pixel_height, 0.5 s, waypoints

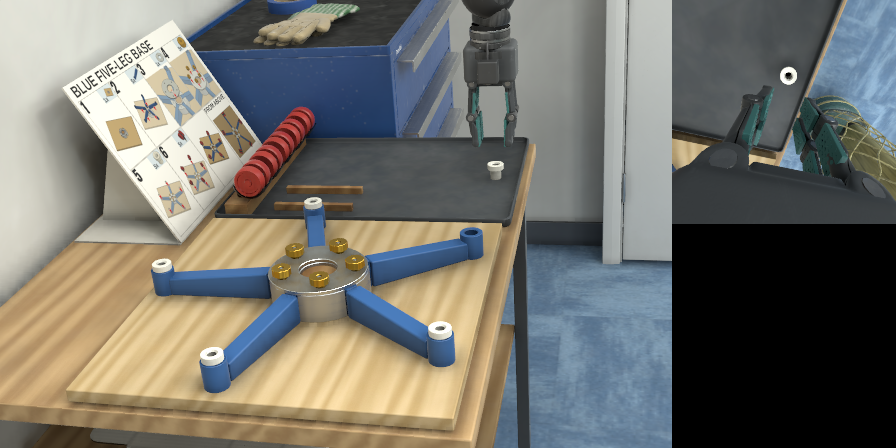R 202 553 1508, 0 100 -1, 97 0 -26, 38. Base. Camera 657, -4 42 91, 99 10 0

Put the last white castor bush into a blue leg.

R495136082501500500500 B500500500
